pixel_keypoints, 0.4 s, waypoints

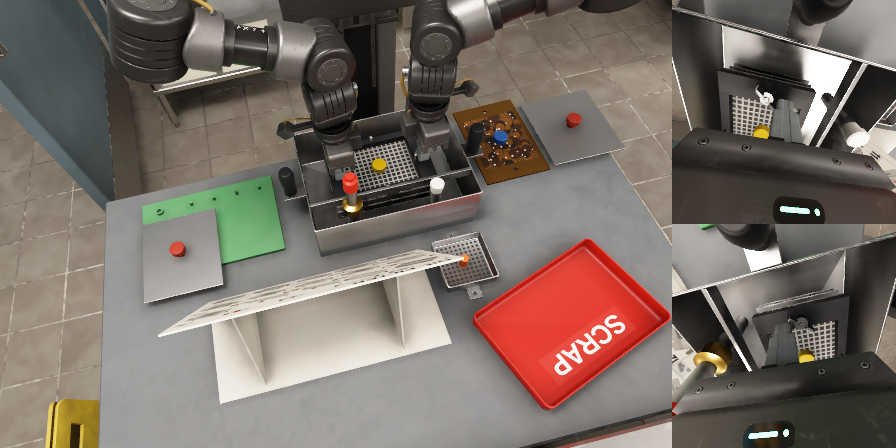R 7 -101 948, 9 50 86, -22 -83 51, 0. L 172 -139 954, 9 50 86, 22 83 -51, 0. Base. Camera 865, -9 -50 -86

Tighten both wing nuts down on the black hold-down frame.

R497350497508426489498397505 L590318496592396489579369505 B500500500
